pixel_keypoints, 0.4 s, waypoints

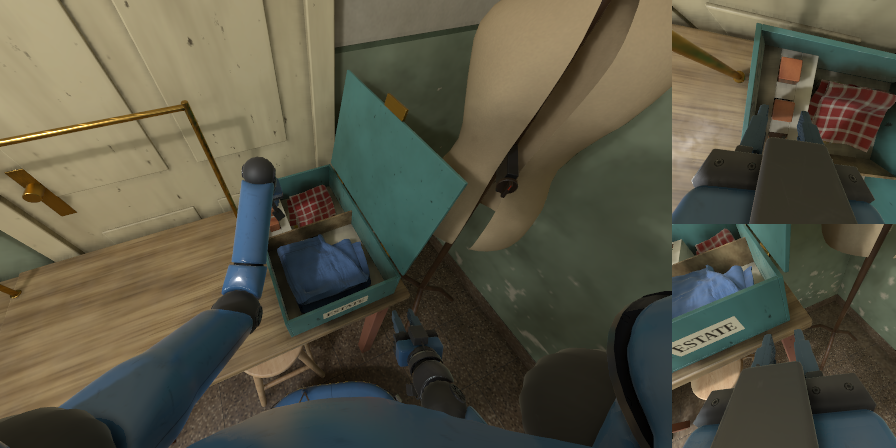R 170 236 667, -8 -37 92, 99 -8 6, 30. L -219 -64 836, -16 26 95, 92 -31 24, 43. Base. Head -6 53. Camera 751, 0 -61 -79

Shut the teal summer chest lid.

R583696500 L430441443443456453422465453 B500500500
